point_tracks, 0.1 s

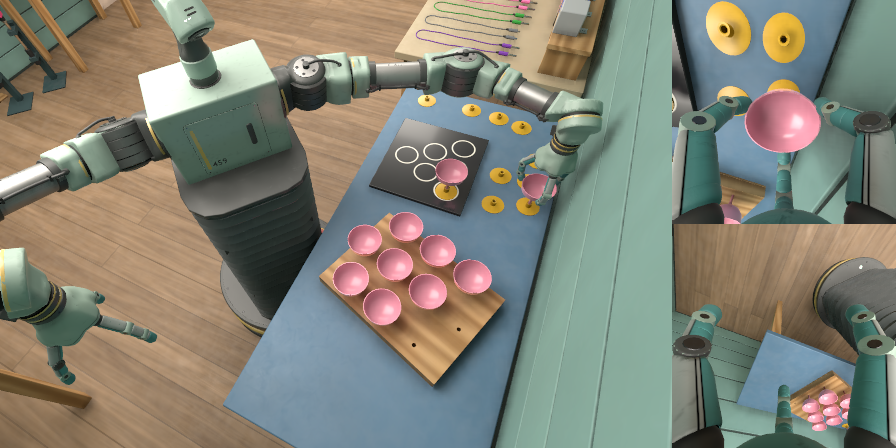R -410 200 698, 8 54 84, 53 -74 42, 142, tips 0 -82 147, 71 41 147, -71 41 147. L 537 -99 1034, 8 53 84, 96 -26 8, 78, tips 0 45 147, 42 -24 147, -41 -24 147. Base. Camera 952, -8 -54 -84
0: (59.6, 311.9, 0.597)
1: (67.3, 376.4, 0.664)
2: (138.2, 298.0, 0.732)
3: (0.000, -0.082, 0.147)
4: (0.071, 0.041, 0.147)
5: (-0.071, 0.041, 0.147)
10: (557.0, 154.3, 0.933)
11: (555.9, 180.6, 1.038)
12: (521.6, 190.1, 1.030)
13: (0.000, 0.045, 0.147)
14: (0.042, -0.024, 0.147)
15: (-0.041, -0.024, 0.147)
base: (0.000, 0.000, 0.000)

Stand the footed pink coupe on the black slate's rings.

0: (59.8, 312.0, 0.597)
1: (67.5, 376.4, 0.664)
2: (138.4, 298.1, 0.732)
10: (557.0, 154.0, 0.932)
11: (552.7, 181.1, 1.036)
12: (524.6, 188.9, 1.030)
13: (0.000, 0.031, 0.144)
14: (0.024, -0.013, 0.143)
15: (-0.022, -0.013, 0.143)
